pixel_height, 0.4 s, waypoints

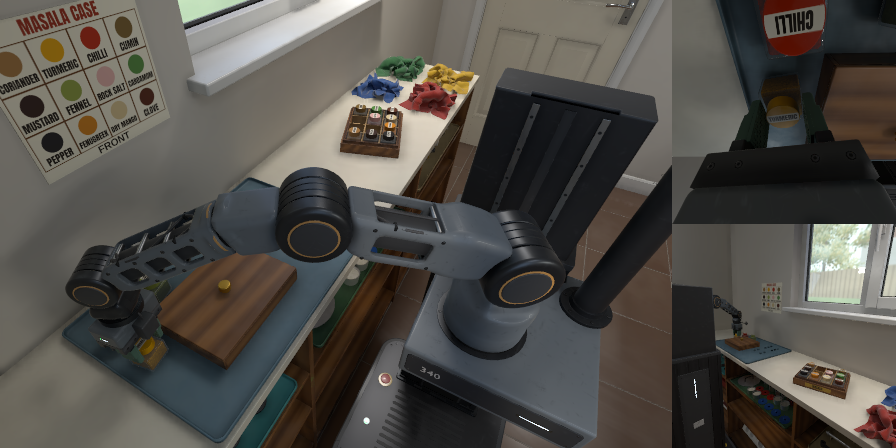R -340 645 358, 0 100 0, 31 0 95, 43. Base. Camera 703, 1 69 72, 100 -2 0

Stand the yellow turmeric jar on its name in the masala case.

R141340061500500500483 B500500500
